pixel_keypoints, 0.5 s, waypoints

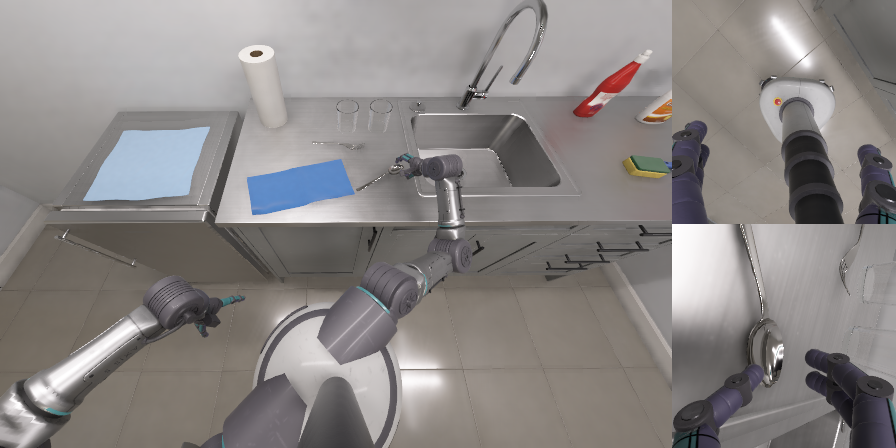R 208 -184 717, -37 -25 90, -34 -86 -38, 24, tips 0 -18 96, 8 18 97, -8 17 97. L -254 204 504, 0 48 88, 70 -63 34, 83, tips 0 50 96, 8 -49 97, -8 -49 97. Camera 593, 0 -48 -88

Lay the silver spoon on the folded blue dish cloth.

R585423542561427534559412540t500503500i500497500m500497500 L357621500
